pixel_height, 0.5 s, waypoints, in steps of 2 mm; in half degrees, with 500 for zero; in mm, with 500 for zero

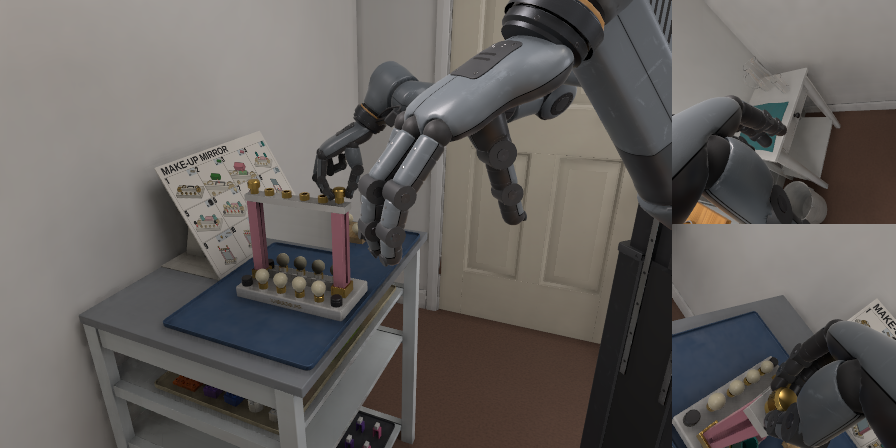R -5 310 910, 0 100 0, -100 0 6, 17, tips 17 30 123, 25 63 124, 6 64 125, -13 42 57. L 80 147 354, 0 100 0, 96 0 28, 96, tips 17 13 122, 29 -106 123, 6 -107 125, -18 -107 121. Camera 1346, -2 38 92, 100 4 0

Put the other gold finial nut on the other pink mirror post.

R338191518501609500486t500502499i500498499m500499499r500500500 L444219599
